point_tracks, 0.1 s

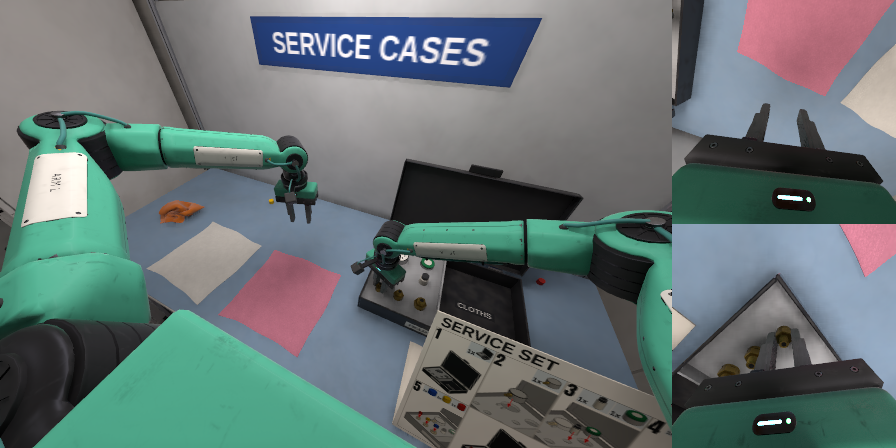R 135 189 689, 1 73 68, -58 -55 60, 21. L -108 -18 687, 1 73 69, -99 -10 11, 40. Base. Head 26 43. Camera 668, 0 -73 -69
0: (384.6, 260.6, 0.607)
1: (383.7, 289.4, 0.677)
2: (374.4, 279.9, 0.701)
10: (294.6, 184.0, 0.605)
11: (290.2, 216.2, 0.690)
12: (309.2, 218.0, 0.684)
base: (0.000, 0.000, 0.000)
head: (0.449, 0.751)

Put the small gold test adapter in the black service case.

0: (384.5, 260.4, 0.607)
1: (385.3, 290.9, 0.673)
2: (372.8, 278.2, 0.705)
10: (294.6, 184.0, 0.605)
11: (290.2, 216.2, 0.691)
12: (309.2, 218.0, 0.684)
head: (0.449, 0.753)
